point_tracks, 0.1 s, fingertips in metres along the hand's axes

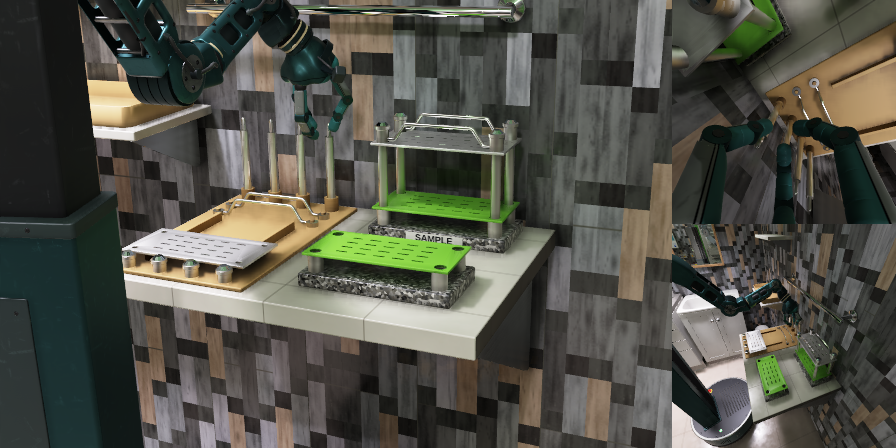R -30 -171 1597, 14 85 51, -99 16 -1, 28, tips 0 -24 152, 18 10 151, -18 11 152. Base. Camera 525, -3 -95 -32
0: (307.3, 61.1, 1.536)
1: (331.1, 123.3, 1.597)
2: (304.3, 127.8, 1.596)
3 thumb: (0.000, -0.024, 0.152)
4 index: (0.018, 0.010, 0.151)
5 middle: (-0.018, 0.011, 0.152)
base: (0.000, 0.000, 0.000)

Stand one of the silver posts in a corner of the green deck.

0: (310.4, 58.4, 1.553)
1: (335.2, 119.4, 1.616)
2: (306.1, 124.2, 1.616)
3 thumb: (0.000, -0.025, 0.152)
4 index: (0.021, 0.012, 0.152)
5 middle: (-0.021, 0.012, 0.152)
